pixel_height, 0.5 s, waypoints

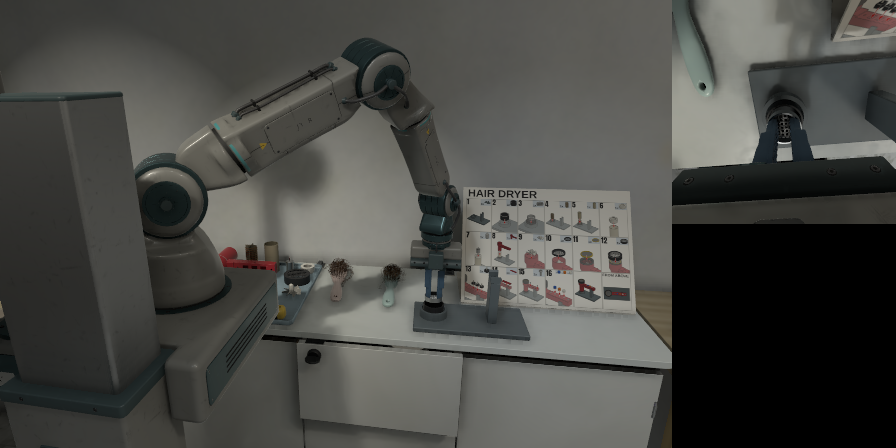R 218 489 989, 0 100 1, 98 0 -19, 14. Base. Camera 557, -1 31 95, 100 2 0

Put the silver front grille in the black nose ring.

R433302041500500500503
